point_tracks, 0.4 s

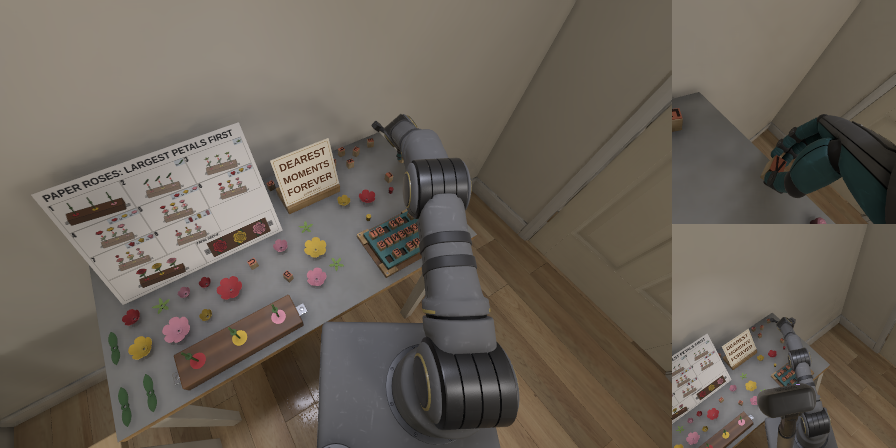R 206 -210 948, -13 39 91, 79 -51 33, 15, tips 12 25 104, 20 52 105, 5 53 105. Base. Head 1 57. Camera 738, 0 -54 -84
0: (417.0, 127.6, 0.839)
1: (398.3, 156.5, 0.942)
2: (406.6, 151.4, 0.954)
3: (0.012, 0.025, 0.104)
4: (0.020, 0.052, 0.105)
5: (0.005, 0.053, 0.105)
base: (0.000, 0.000, 0.000)
head: (0.014, 0.999)

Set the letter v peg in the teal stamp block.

0: (422.5, 141.5, 0.799)
1: (403.6, 170.9, 0.901)
2: (406.8, 166.4, 0.911)
3: (0.014, 0.039, 0.100)
4: (0.018, 0.044, 0.103)
5: (0.005, 0.046, 0.103)
